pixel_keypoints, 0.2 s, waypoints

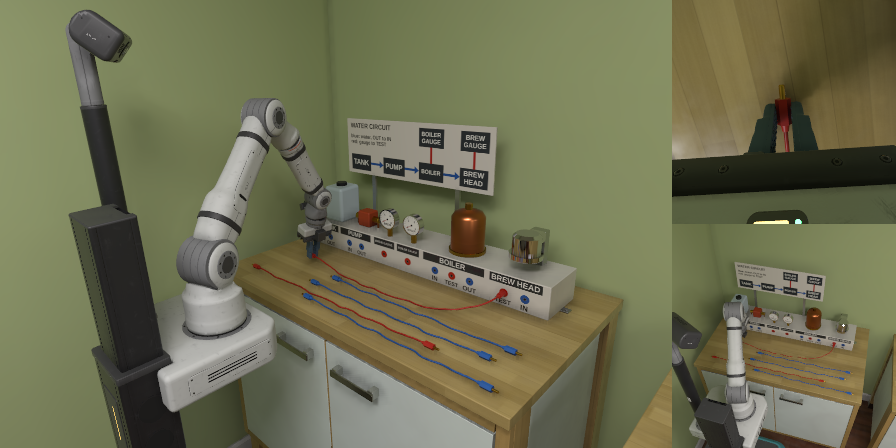R -82 102 1639, -11 85 51, 80 -23 55, 14. Base. Camera 652, -5 -95 -32

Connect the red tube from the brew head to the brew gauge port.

R481490490476535495481533489 B500500500
